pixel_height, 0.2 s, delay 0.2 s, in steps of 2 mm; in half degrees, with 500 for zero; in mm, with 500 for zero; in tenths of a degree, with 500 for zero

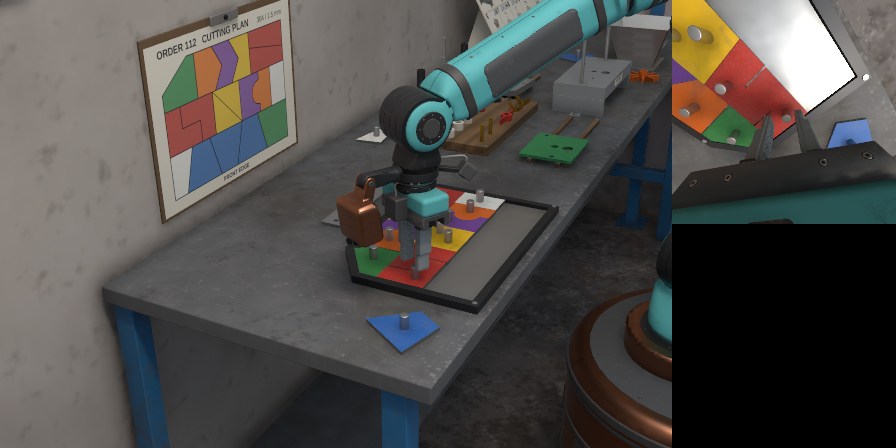R 98 638 1181, 0 100 0, 51 0 -86, 30. Base. Camera 1465, -2 44 90, 100 4 0

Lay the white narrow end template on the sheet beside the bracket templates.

R407214427500492500500 B500500500
